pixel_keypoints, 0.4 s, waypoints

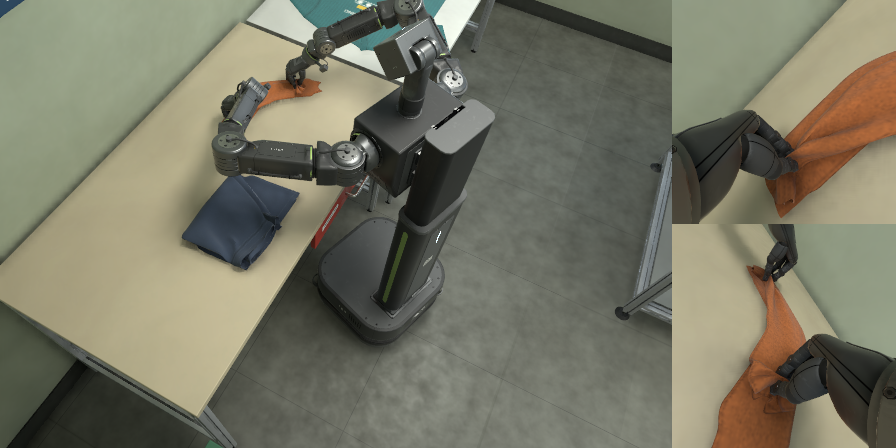R -145 -497 1832, -6 52 85, -99 7 -12, 0, tips 13 29 105, 18 41 105, 2 41 106, -10 39 103, -23 40 92. L -339 -367 1741, -6 51 86, 86 46 -21, 1, tips 13 -28 105, 18 -42 105, 5 -42 106, -11 -38 103, -23 -40 92. Base. Camera 2158, 5 -52 -86

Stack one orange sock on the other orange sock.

R460252500463291500457292500t501512496i499503500m500508500r498513502l496513503 L396299500401339501398337500t501486495i500498500m499493500r499487502l496486503 B500500500
